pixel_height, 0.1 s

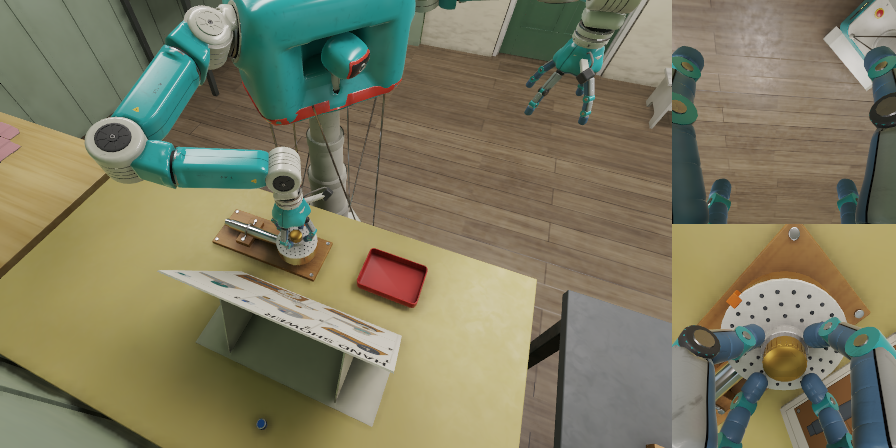R -112 702 484, 0 100 -1, -38 -1 -93, 41, tips 0 -27 123, 27 0 123, 0 28 123, -27 0 123. L 463 467 663, 0 100 0, -90 0 -44, 126, tips 0 73 123, 73 0 123, 0 -73 123, -73 0 123. Base. Camera 792, -2 81 59, 100 2 0

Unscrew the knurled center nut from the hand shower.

R295233091500558500501t500500499i500500500m500500500r500500500 L555099326 B500500500
